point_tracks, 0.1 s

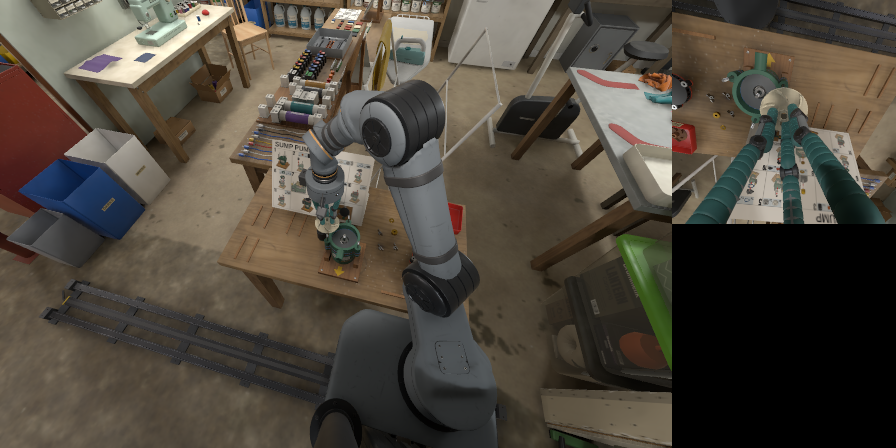R -29 -18 785, 0 54 84, -79 52 -33, 20. Base. Head 15 57. Camera 914, 0 -54 -84
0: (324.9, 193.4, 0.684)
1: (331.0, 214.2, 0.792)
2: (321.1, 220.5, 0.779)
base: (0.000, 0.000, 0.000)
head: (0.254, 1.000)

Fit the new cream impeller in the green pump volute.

0: (340.1, 197.3, 0.688)
1: (343.2, 218.3, 0.794)
2: (336.0, 223.5, 0.783)
